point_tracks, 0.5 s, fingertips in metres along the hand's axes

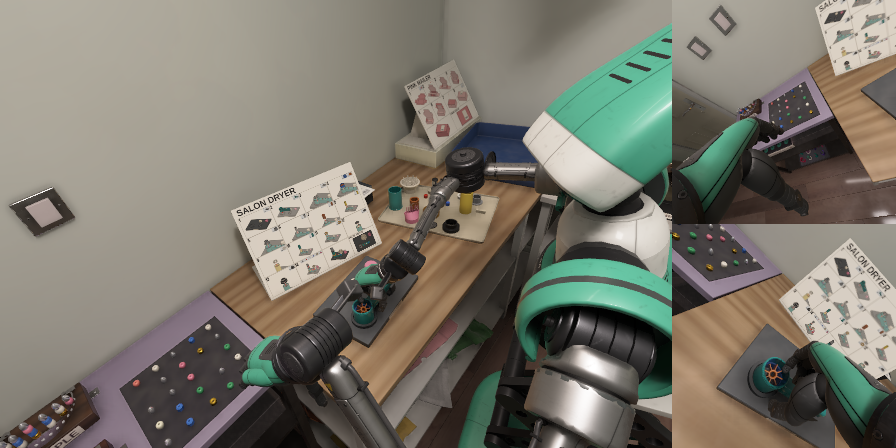R 91 208 914, 16 79 59, -80 -25 55, 29, tips 15 17 124, 15 77 125, 7 44 74, -10 41 66, -21 39 59. L -73 254 557, 15 79 59, 84 21 -49, 96, tips 15 12 123, 21 -106 124, 4 -106 125, -13 -107 122, -28 -104 102. Base. Camera 799, -15 -79 -59
0: (364.8, 269.5, 0.843)
1: (377.8, 305.6, 0.900)
2: (361.9, 298.6, 0.927)
3 thumb: (0.015, 0.017, 0.124)
4 index: (0.015, 0.077, 0.125)
5 middle: (0.007, 0.044, 0.074)
6 ring: (-0.010, 0.041, 0.066)
7 little: (-0.021, 0.039, 0.059)
10: (270.4, 336.7, 0.486)
11: (319.4, 398.1, 0.529)
12: (262.8, 366.4, 0.586)
13 thumb: (0.015, 0.012, 0.123)
14 index: (0.021, -0.106, 0.124)
15 middle: (0.004, -0.106, 0.125)
16 ring: (-0.013, -0.107, 0.122)
17 little: (-0.028, -0.104, 0.102)
base: (0.000, 0.000, 0.000)

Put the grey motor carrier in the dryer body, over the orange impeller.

0: (364.1, 267.8, 0.836)
1: (374.3, 301.7, 0.902)
2: (364.6, 298.7, 0.915)
3 thumb: (0.015, 0.032, 0.124)
4 index: (0.015, 0.065, 0.126)
5 middle: (0.007, 0.043, 0.073)
10: (270.4, 336.6, 0.486)
11: (319.4, 398.1, 0.529)
12: (262.7, 366.4, 0.586)
